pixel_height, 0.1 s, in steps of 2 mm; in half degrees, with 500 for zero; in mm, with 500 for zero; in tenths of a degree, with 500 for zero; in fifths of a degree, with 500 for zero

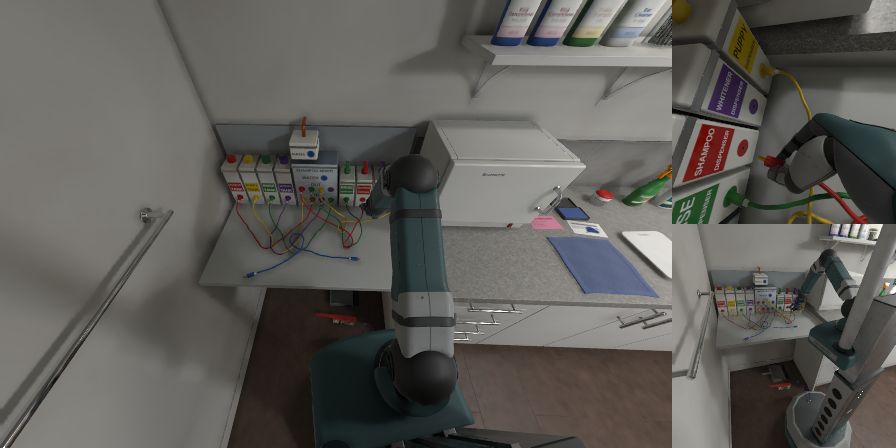R 125 738 730, -52 49 70, 68 74 -2, 2, tips 17 34 124, 16 57 125, 7 45 62. Base. Head -10 49. Camera 1661, 0 76 65, 100 0 0

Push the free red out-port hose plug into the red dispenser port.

R363206452500503501498t503527488i506473486m500500500 B500500500 E499500
